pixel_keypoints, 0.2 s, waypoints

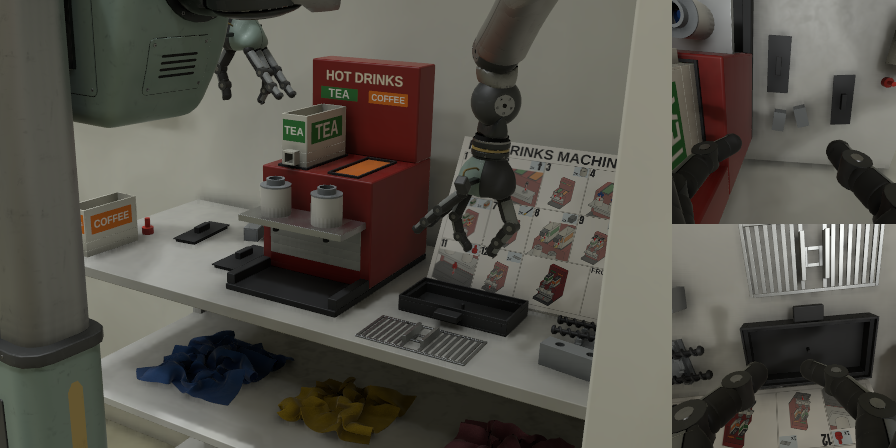R 234 33 1324, -5 95 31, -84 -21 50, 25, tips 0 -22 145, 23 103 129, 0 21 146, -23 103 129. L -181 -257 1601, -1 96 29, -85 -16 50, 67, tips 0 43 145, 23 -100 132, 0 -41 146, -23 -97 134. Base. Camera 576, 2 -95 -30

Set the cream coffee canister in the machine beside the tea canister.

R650422499654533500631525499t500500500i500500500m500500500r500500500 L380227512364316513400322511t500500500i500496496m500500500r500495495 B500500500
